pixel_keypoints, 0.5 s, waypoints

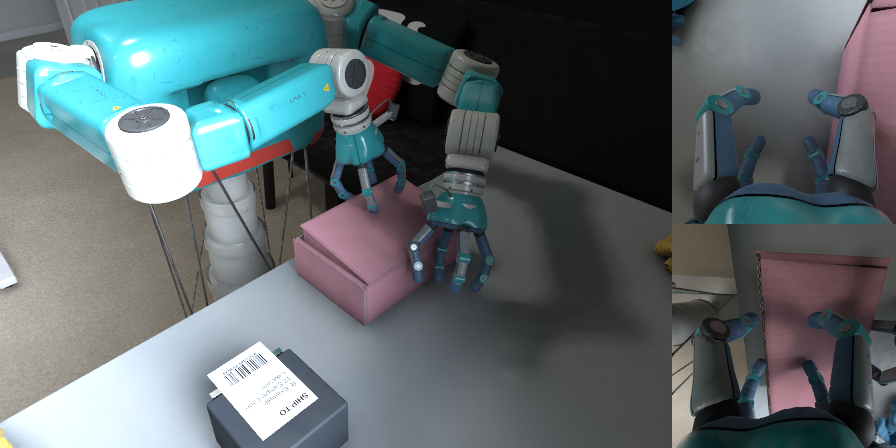R 62 -54 869, 27 77 57, -4 60 -80, 72, tips 0 -42 123, 42 0 123, 0 43 123, -39 0 123. L 163 81 755, -16 99 5, -99 -16 -7, 70, tips 0 42 123, 42 0 123, 0 -42 123, -43 0 123. Camera 575, -2 -81 -59

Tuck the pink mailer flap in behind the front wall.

R529370511535442512534485519t500499500i500500500m500499500r496500500 L623461500578574500640588500t500500500i500500500m500500500r500500501
